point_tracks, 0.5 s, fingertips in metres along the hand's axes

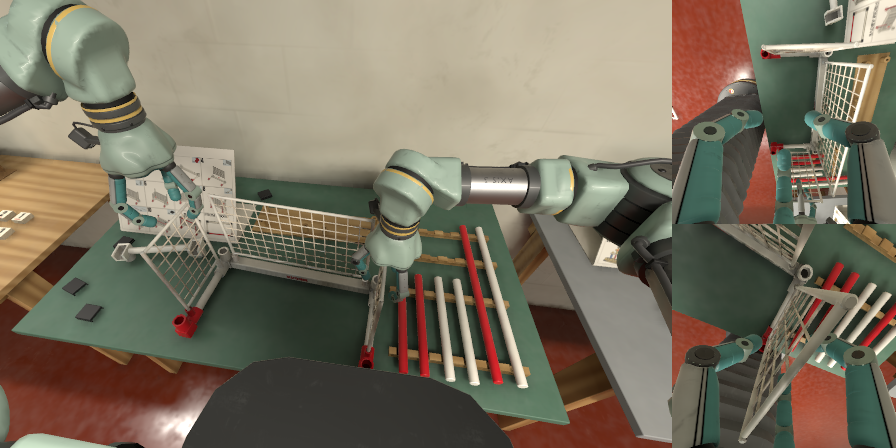R 97 107 551, -1 69 73, 97 17 -15, 56, tips 0 -37 146, 31 18 147, -31 18 147. L -274 -27 463, 0 69 72, -28 -69 67, 55, tips 0 36 147, 31 -18 147, -31 -18 147. Base. Head 8 46. Camera 715, 0 -69 -72
0: (393.8, 238.0, 0.463)
1: (365.0, 273.3, 0.556)
2: (403.6, 281.0, 0.545)
3 thumb: (0.000, -0.037, 0.146)
4 index: (0.031, 0.018, 0.147)
5 middle: (-0.031, 0.018, 0.147)
10: (133.1, 141.6, 0.377)
11: (173.3, 192.6, 0.488)
12: (168.1, 222.2, 0.438)
13 thumb: (0.000, 0.036, 0.147)
14 index: (0.031, -0.018, 0.147)
15 middle: (-0.031, -0.018, 0.147)
base: (0.000, 0.000, 0.000)
head: (0.138, 0.803)

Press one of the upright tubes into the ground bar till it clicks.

0: (422.4, 205.8, 0.412)
1: (385.5, 251.1, 0.505)
2: (428.7, 258.6, 0.494)
3 thumb: (0.000, -0.036, 0.146)
10: (132.9, 141.7, 0.377)
11: (173.1, 192.7, 0.488)
12: (167.8, 222.3, 0.438)
